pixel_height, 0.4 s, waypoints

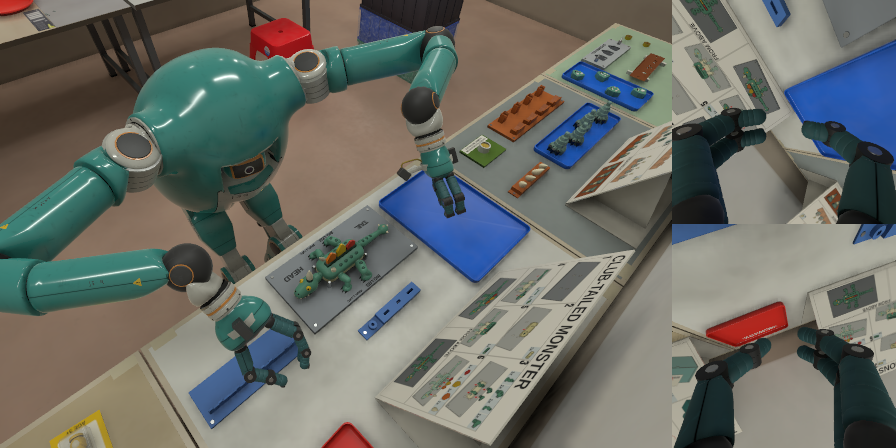R -58 645 196, 64 64 -42, 72 -31 62, 29, tips 0 -23 146, 12 23 146, -12 22 146. L 265 630 521, 37 76 -53, 2 57 82, 35, tips 0 26 129, 12 -25 130, -12 -26 131. Base. Camera 777, 2 79 61, 100 -3 0

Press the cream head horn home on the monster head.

R289367132500500500501t500500500i500500500m500500500 L475208134484502491499i500500500m500500500
